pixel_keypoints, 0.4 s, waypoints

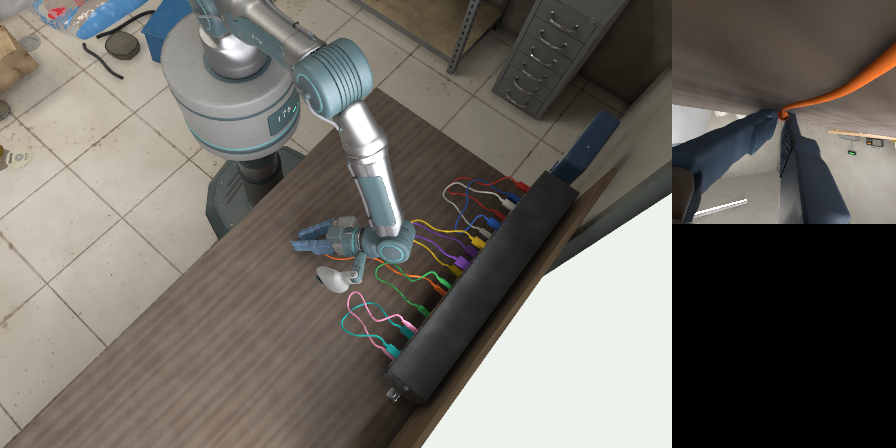R -88 48 1114, -88 5 48, -23 83 -51, 10. Base. Camera 1067, 1 -38 -92

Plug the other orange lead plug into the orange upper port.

R512464427465492412467505415 B500500500
